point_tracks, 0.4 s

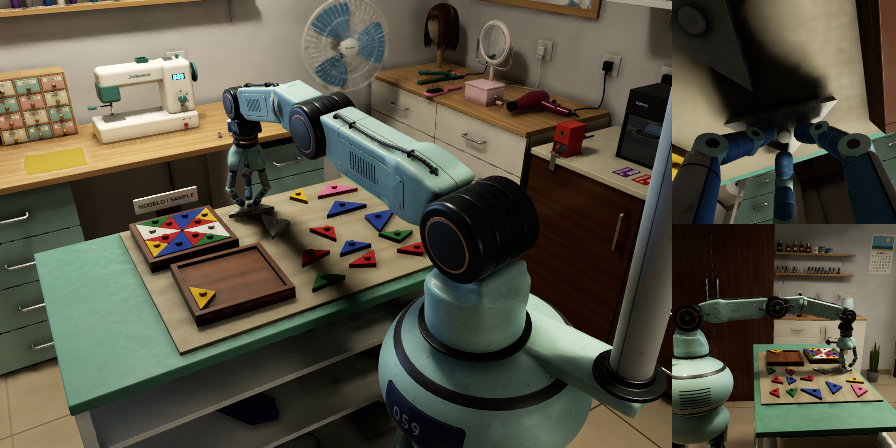R -216 -63 1448, -3 85 53, -93 -22 30, 23, tips 0 -19 147, 17 10 147, -17 10 147. Base. Camera 672, -1 -88 -48
0: (245.4, 153.8, 1.384)
1: (255.6, 199.5, 1.441)
2: (240.4, 195.9, 1.454)
3: (0.000, -0.019, 0.147)
4: (0.017, 0.010, 0.147)
5: (-0.017, 0.010, 0.147)
base: (0.000, 0.000, 0.000)

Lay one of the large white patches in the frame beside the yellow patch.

0: (245.4, 156.4, 1.387)
1: (253.1, 201.2, 1.447)
2: (242.7, 198.8, 1.455)
3: (0.000, -0.011, 0.147)
4: (0.011, 0.006, 0.147)
5: (-0.011, 0.006, 0.147)
